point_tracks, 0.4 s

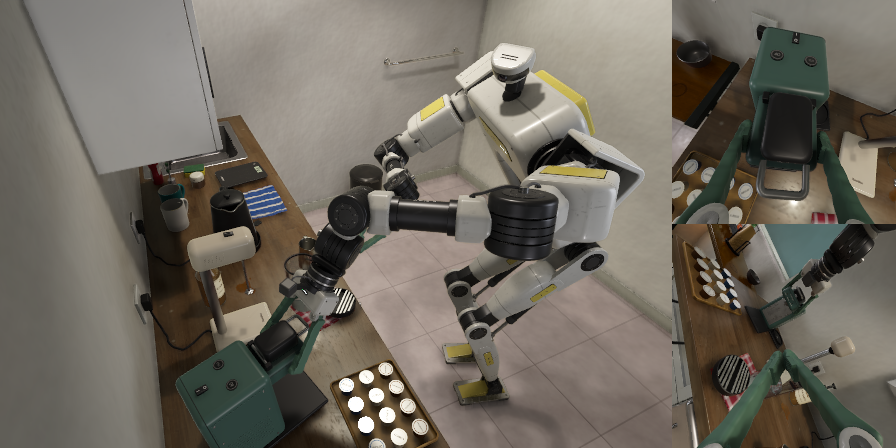R 56 62 1110, -59 63 -51, -39 -77 -50, 0. L -110 254 842, -47 86 21, -61 -48 63, 96. Camera 916, -2 -79 -61
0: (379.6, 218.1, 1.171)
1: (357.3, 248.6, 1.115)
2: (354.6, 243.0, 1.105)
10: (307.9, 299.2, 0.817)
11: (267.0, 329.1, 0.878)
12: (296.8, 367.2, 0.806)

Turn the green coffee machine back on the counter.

0: (379.8, 218.6, 1.170)
1: (357.5, 249.1, 1.114)
2: (354.7, 243.5, 1.104)
10: (316.4, 315.4, 0.787)
11: (275.3, 341.5, 0.854)
12: (297.4, 382.3, 0.782)
